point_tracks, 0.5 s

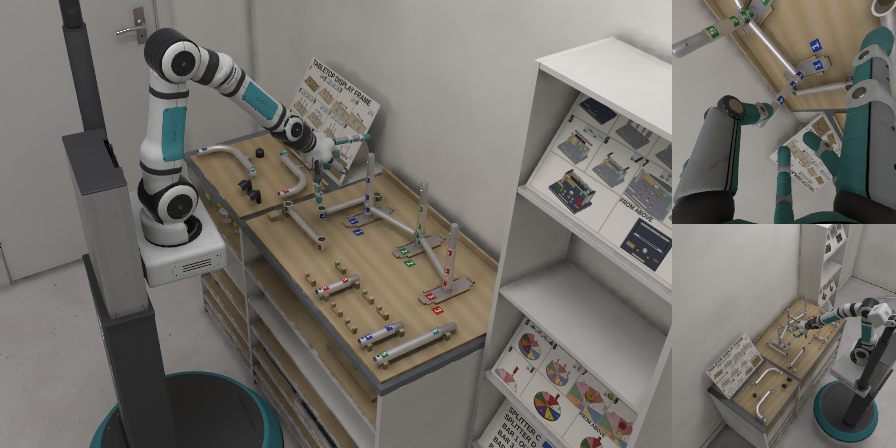R 4 -167 2240, 53 33 78, -59 -52 62, 52, tips 0 -34 147, 109 -35 133, 20 27 147, -20 28 146, -112 -36 129. Base. Camera 1488, 1 -80 -60
0: (313.2, 146.9, 2.146)
1: (343.9, 170.1, 2.218)
2: (329.0, 158.1, 2.262)
3: (0.000, -0.034, 0.147)
4: (0.109, -0.035, 0.133)
5: (0.020, 0.027, 0.147)
6: (-0.020, 0.028, 0.146)
7: (-0.112, -0.036, 0.129)
base: (0.000, 0.000, 0.000)

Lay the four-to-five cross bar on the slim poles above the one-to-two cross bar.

0: (312.1, 145.1, 2.152)
1: (342.2, 168.7, 2.224)
2: (327.2, 156.7, 2.268)
4: (0.113, -0.037, 0.129)
5: (0.019, 0.028, 0.146)
6: (-0.020, 0.027, 0.147)
7: (-0.112, -0.037, 0.129)
